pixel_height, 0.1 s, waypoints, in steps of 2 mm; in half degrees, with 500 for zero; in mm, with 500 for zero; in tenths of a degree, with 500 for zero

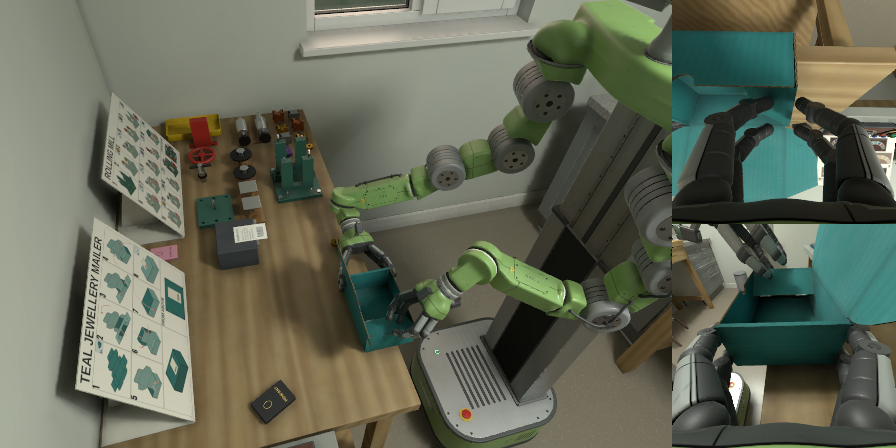R 122 997 741, 26 29 -92, -96 0 -27, 125, tips 18 -71 147, 18 70 147, -18 69 148, -18 -70 148. L 187 952 576, -62 77 -16, 25 0 -97, 23, tips 18 20 147, 18 -19 146, -18 -20 146, -18 20 146. Base. Camera 1893, 3 72 69, 100 -4 0

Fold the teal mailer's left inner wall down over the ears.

R366280448500500500485t500510503i500481505m500475505r500529505 L398324470500500500499t500500500i500499501m500500501r500500501 B500500500
